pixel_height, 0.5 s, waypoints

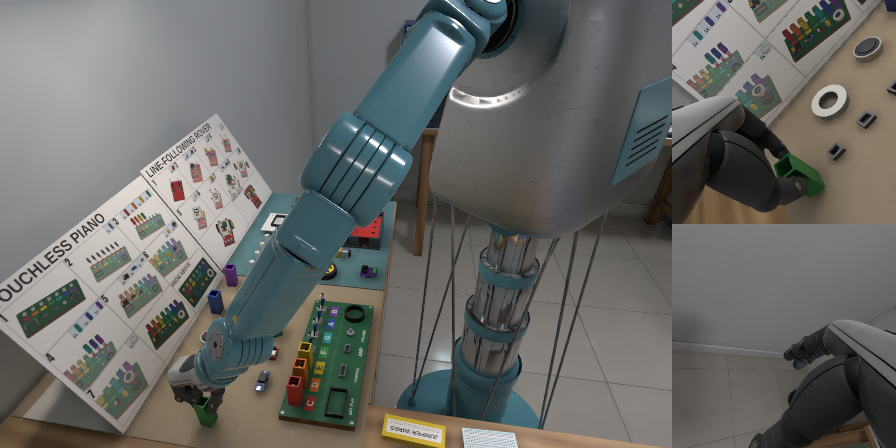R 166 413 1303, 0 100 0, -62 0 78, 96, tips 15 -12 123, 21 106 124, 4 106 125. L -229 623 447, 0 100 0, 95 0 -31, 6, tips 16 -33 124, 16 -64 125, 6 -44 68. Base. Camera 668, -1 53 85, 100 2 0

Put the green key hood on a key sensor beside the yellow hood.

L211389067500499500494t501490497i501509498m500500495 B500500500
